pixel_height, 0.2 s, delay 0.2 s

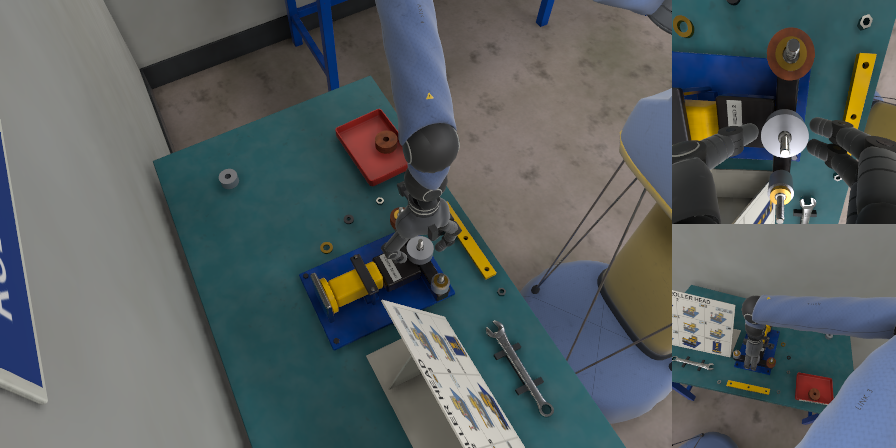R 92 1095 574, 0 100 0, 91 0 41, 63, tips 0 -44 171, 15 41 171, -15 41 171. Base. Camera 1182, -7 86 51, 100 8 0

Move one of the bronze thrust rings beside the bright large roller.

R419239124500500500474t500514487i500490489m500489489 B500500500
